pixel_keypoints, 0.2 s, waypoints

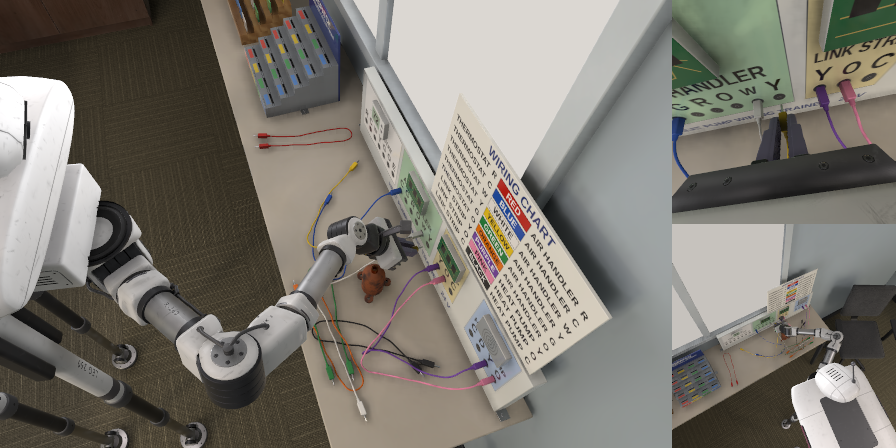R 175 59 1110, 68 17 71, 32 81 -50, 11. Base. Camera 1850, 0 -53 -85

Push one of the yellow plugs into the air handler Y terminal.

R544523501574529499577540503 B500500500
